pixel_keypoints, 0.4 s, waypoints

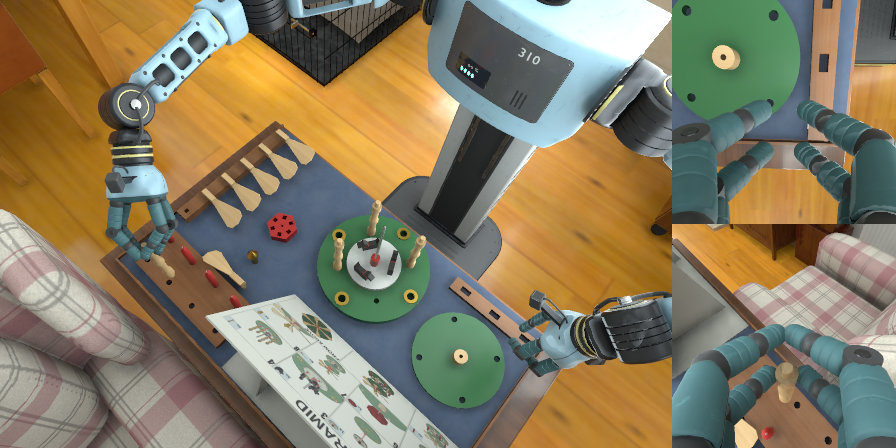R -305 41 715, 6 98 16, -100 7 -7, 0, tips 19 -6 131, 19 7 130, -19 17 131, -19 -13 132. L 330 204 767, -23 31 92, 67 -63 38, 17, tips 19 17 131, 19 -17 131, -19 -16 131, -19 16 131. Base. Camera 884, 3 -44 -90

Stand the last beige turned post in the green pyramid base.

R335394389370511399357518395t500502500i500496499m500494498r500507498 L741667500694665499685685501i500500500m500500500r500500500 B500500500
